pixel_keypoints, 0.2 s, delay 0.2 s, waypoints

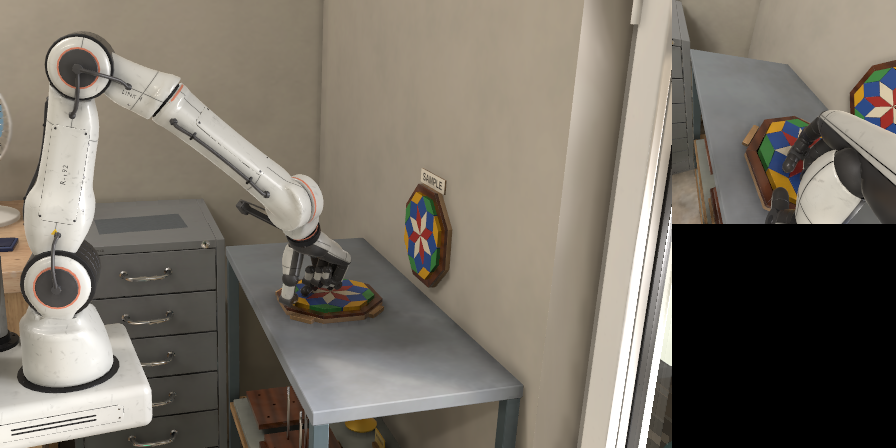R -73 155 1569, -19 91 38, 50 -24 83, 13, tips 24 41 155, 25 89 157, 9 63 93, -14 59 82, -31 58 74. Base. Camera 618, 3 -96 -28

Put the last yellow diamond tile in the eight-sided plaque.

R475517494459601492469592495t500500500i500504500m500499512r500498511l501498508 B500500500
